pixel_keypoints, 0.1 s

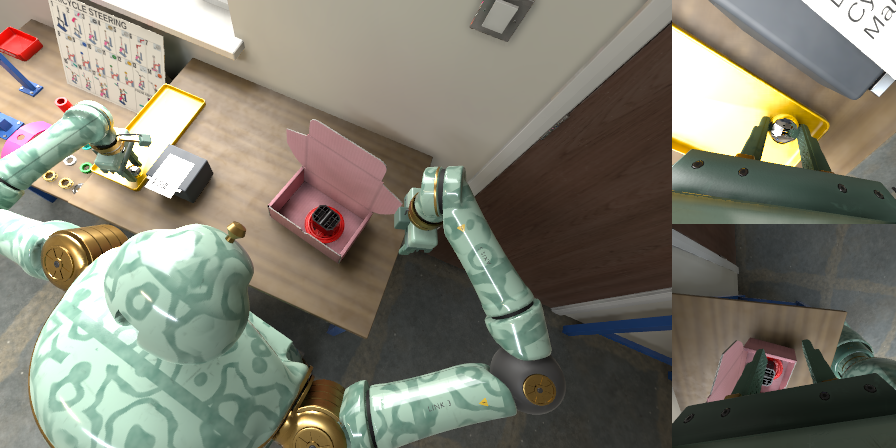R 148 29 689, -10 38 92, -7 92 -39, 50. L -571 -150 904, -11 37 92, -7 92 -38, 39. Base. Camera 1641, 10 -37 -93

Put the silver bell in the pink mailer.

R587485500 L276382501296431502301408499 B500500500
